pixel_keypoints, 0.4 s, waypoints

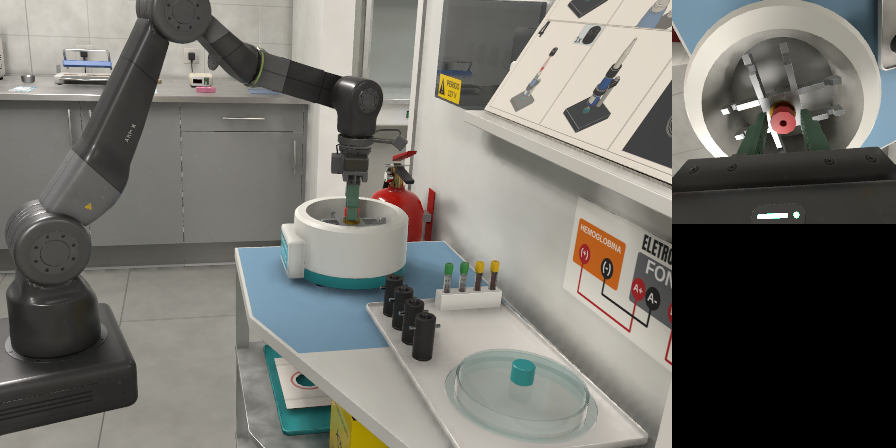R 31 -27 1337, -5 95 32, 3 32 -95, 39. Base. Camera 532, 5 -95 -32

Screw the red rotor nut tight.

R518392500514475492515483508
